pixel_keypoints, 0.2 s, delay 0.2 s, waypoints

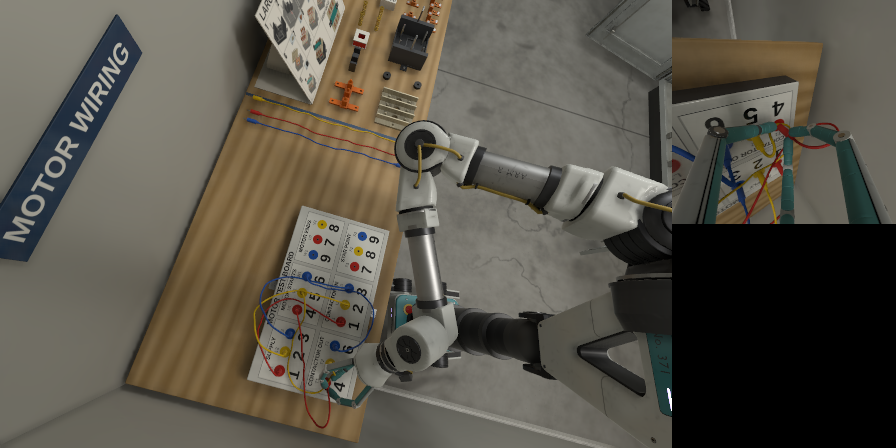R -13 380 710, -56 58 60, -51 33 -79, 18, tips 0 -19 199, 8 11 197, -6 11 197. Base. Camera 847, 12 -24 -96

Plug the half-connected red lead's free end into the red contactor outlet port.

R522715509496729505489741520t500500500i486489495m511491496 B500500500
